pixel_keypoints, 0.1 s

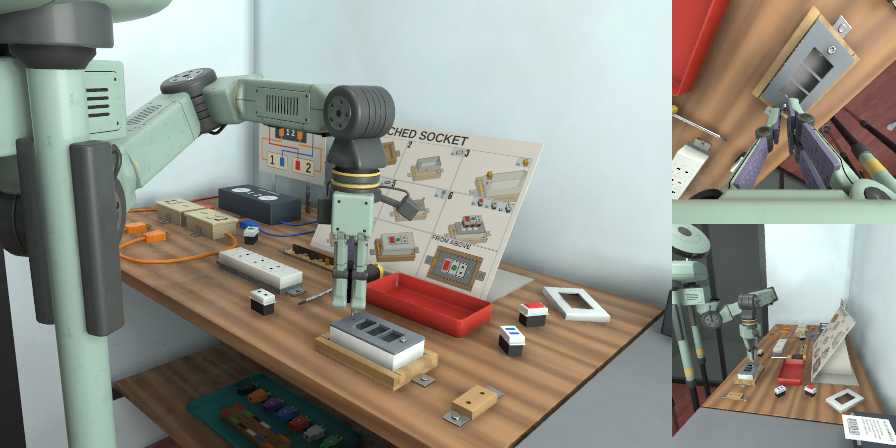R 19 95 800, -4 96 26, -10 26 -96, 8. Base. Camera 384, 4 -96 -27

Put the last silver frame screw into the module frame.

R519480499514600497513610503 B500500500
